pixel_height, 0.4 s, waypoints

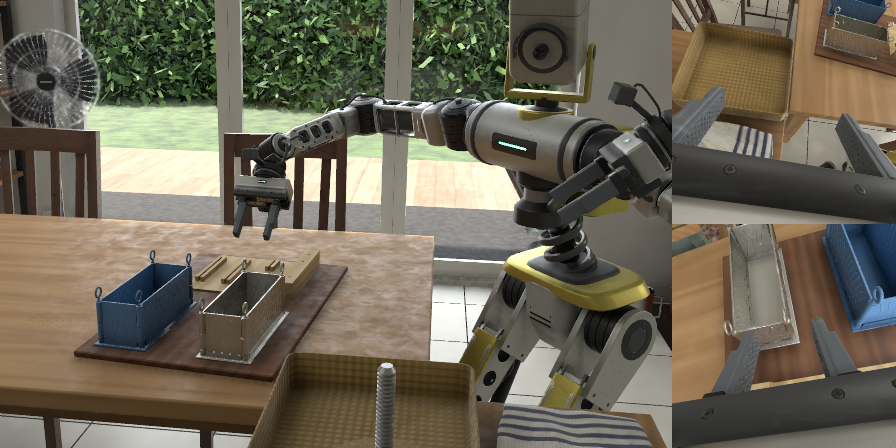R -161 472 1522, -18 65 -74, -97 -1 24, 52. L 304 267 1010, -78 62 11, 17 4 98, 110. Base. Camera 635, 0 29 96, 100 -1 0

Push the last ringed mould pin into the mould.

R260207198500500500505 B500500500
